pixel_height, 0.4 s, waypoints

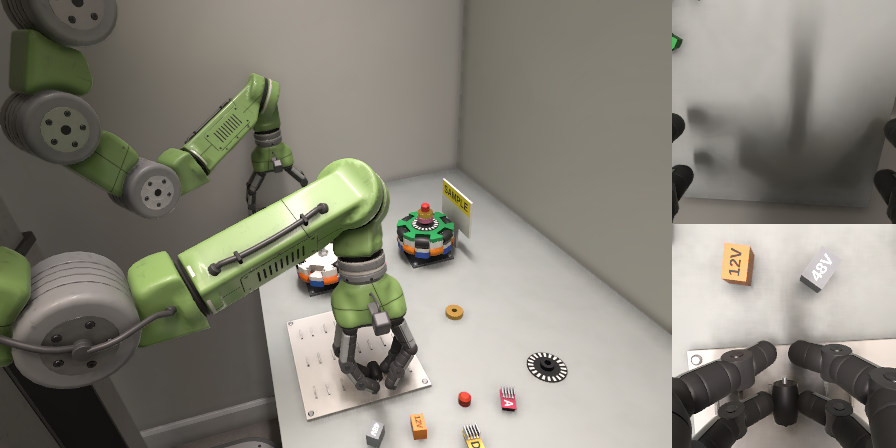R 8 484 403, 5 97 -24, -98 0 -21, 6, tips 18 -12 145, 18 11 145, -18 15 146, -18 -14 146. L -182 472 917, 0 100 0, -96 0 -28, 122, tips 18 69 147, 18 -69 147, -18 -68 147, -18 69 147. Base. Camera 513, -5 51 86, 99 10 0

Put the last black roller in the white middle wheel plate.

R377372032500500500499t500500500i500499500m500495498r500505498 L279201041500500500499t500499500i500501500m500500500r500500500 B500500500
